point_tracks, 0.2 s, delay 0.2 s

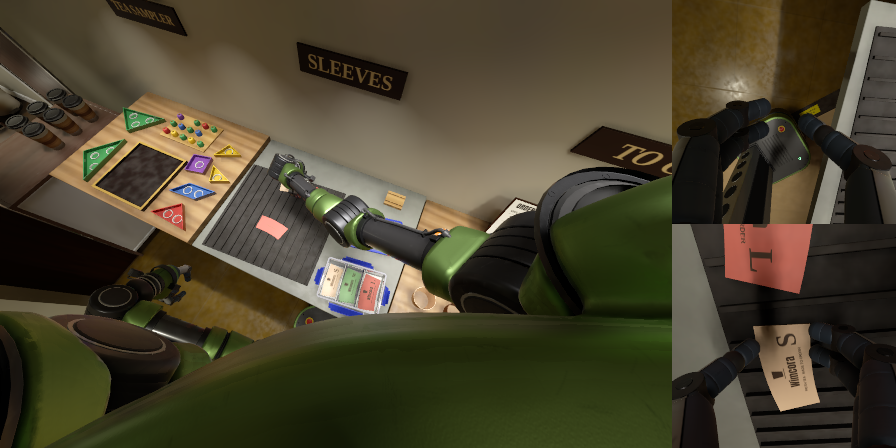R -156 -157 991, 1 41 91, -35 85 -38, 43, tips 0 -30 145, 12 30 146, -12 30 146. L -472 189 697, -17 34 93, 37 -85 38, 25, tips 0 22 146, 12 -20 147, -12 -21 147. Base. Camera 866, 0 -41 -91
0: (294.6, 170.2, 0.882)
1: (302.3, 181.6, 1.004)
2: (296.3, 193.0, 0.979)
3: (0.000, -0.030, 0.145)
4: (0.012, 0.030, 0.146)
5: (-0.012, 0.030, 0.146)
10: (160.4, 280.5, 0.586)
11: (186.2, 277.6, 0.705)
12: (177.1, 291.5, 0.688)
13: (0.000, 0.022, 0.146)
14: (0.012, -0.020, 0.147)
15: (-0.012, -0.021, 0.147)
base: (0.000, 0.000, 0.000)

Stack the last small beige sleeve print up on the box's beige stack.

0: (294.6, 170.2, 0.883)
1: (301.2, 183.8, 1.000)
2: (297.5, 190.8, 0.985)
3: (0.000, -0.023, 0.145)
4: (0.012, 0.024, 0.146)
5: (-0.012, 0.022, 0.146)
10: (160.5, 280.3, 0.586)
11: (186.3, 277.4, 0.706)
12: (177.1, 291.5, 0.689)
